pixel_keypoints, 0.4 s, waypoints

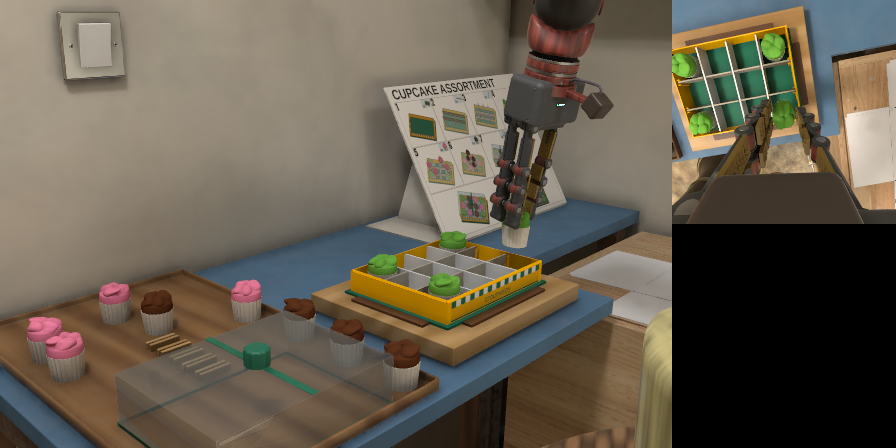R 248 -24 993, -11 90 42, 81 -16 57, 32. Camera 393, 0 -96 -28

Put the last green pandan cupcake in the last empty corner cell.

R700350501668480502692472500
